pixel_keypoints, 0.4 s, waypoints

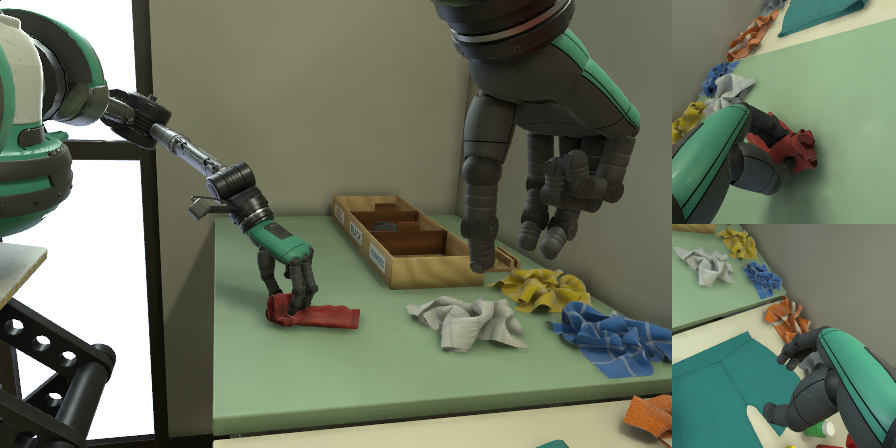R 117 11 354, -5 96 27, 78 -13 62, 49, tips 15 15 125, 23 79 126, 6 79 126, -10 40 66, -22 39 59. L -79 131 866, 5 98 20, -87 -5 49, 5, tips 17 -42 121, 24 -62 124, 6 -61 124, -10 -42 57, -22 -41 51. Base. Camera 377, 4 -96 -26

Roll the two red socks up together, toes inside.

R703240500t500500500m500500500r500500500l500499499 L448513498448620497458623500t501482493i498513496m500509496r499499499l500500500 B500500500
